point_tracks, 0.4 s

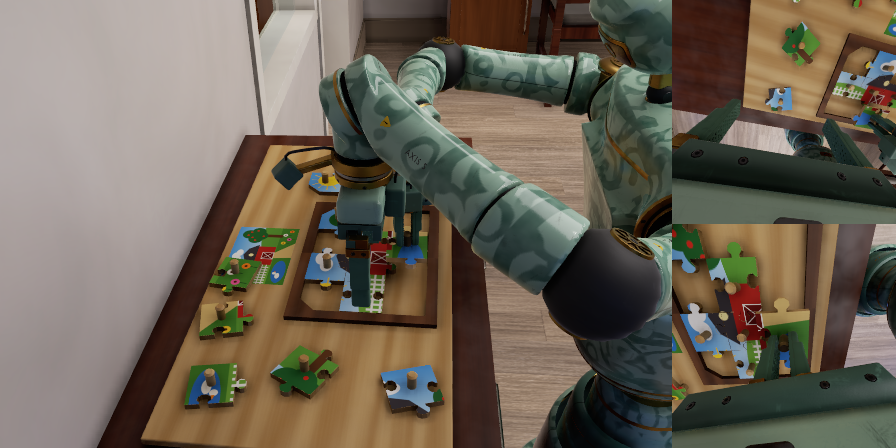R 115 20 1109, 5 82 58, 100 -8 2, 13. L 36 46 817, 5 82 57, 14 -57 81, 110. Base. Camera 1655, -5 -82 -57
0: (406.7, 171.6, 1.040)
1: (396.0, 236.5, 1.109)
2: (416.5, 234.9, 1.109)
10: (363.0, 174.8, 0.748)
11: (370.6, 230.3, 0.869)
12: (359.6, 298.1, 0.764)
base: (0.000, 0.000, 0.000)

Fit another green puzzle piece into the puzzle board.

0: (406.7, 191.1, 1.049)
1: (399.7, 254.0, 1.118)
2: (412.2, 253.3, 1.118)
10: (363.1, 174.4, 0.749)
11: (370.7, 229.9, 0.870)
12: (359.6, 297.6, 0.765)
